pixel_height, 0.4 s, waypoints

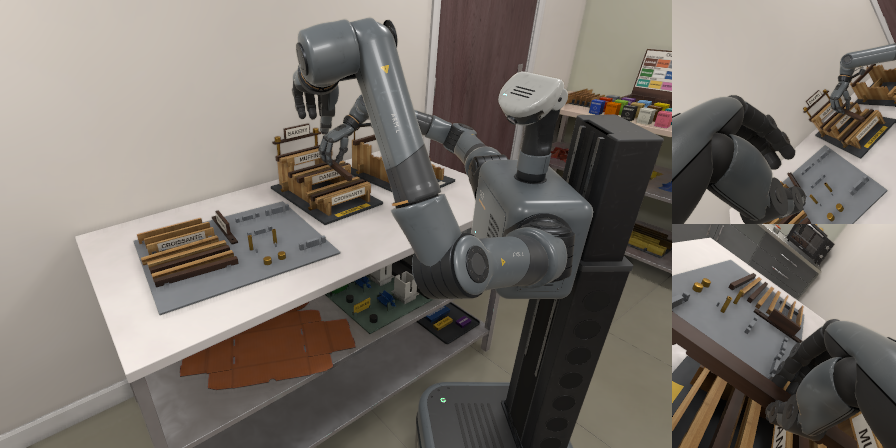R -25 557 1482, -17 98 -14, -86 -22 -46, 12, tips 17 33 124, 25 61 124, 6 61 124, -14 60 121. L -33 219 810, -4 92 39, 25 39 -89, 29, tips 17 -24 123, 26 -70 125, 6 -70 124, -15 -70 121. Base. Camera 728, -1 48 88, 100 3 0

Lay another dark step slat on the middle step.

R332160171500500500488t501520493i499488496m500495498r500496499 L320118508500500500499t500500500i500501500r500500500 B425506399
